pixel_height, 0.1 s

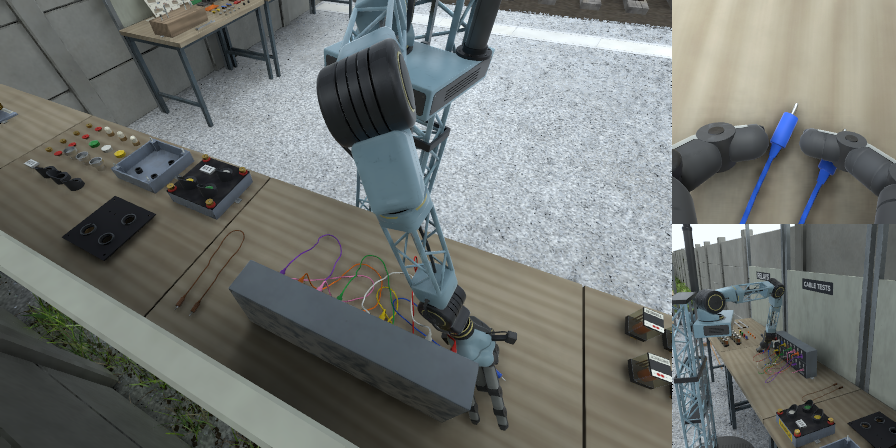R 374 838 188, 58 74 -33, -39 -10 -92, 23, tips 0 -24 158, 30 125 157, 0 22 160, -30 124 157. Camera 855, -2 78 62, 100 3 0

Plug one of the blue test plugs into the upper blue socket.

R492369011500500500495t500505500i500500500m500497500r500500500
